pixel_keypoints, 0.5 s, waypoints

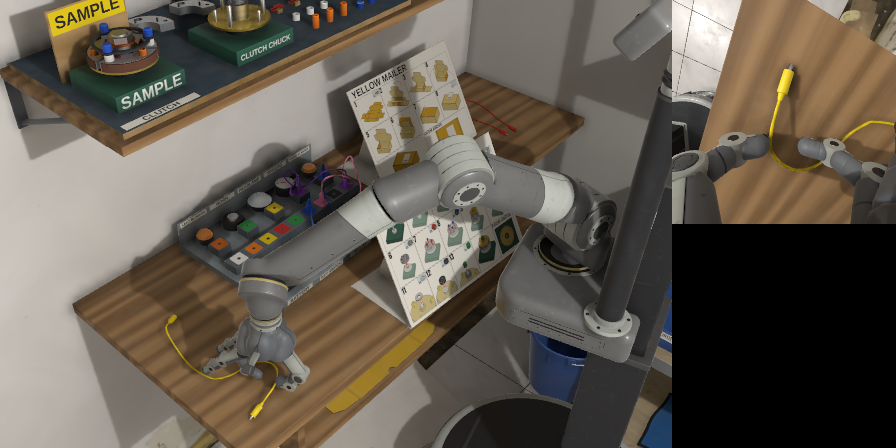R -136 318 1564, -2 77 64, -93 -25 26, 30, tips 0 -28 158, 30 124 157, 0 26 160, -30 123 158. Base. Camera 2116, -1 -78 -63

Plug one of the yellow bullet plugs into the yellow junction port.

R429665496445732494420721496t500500501i500501499m500500500r500501499
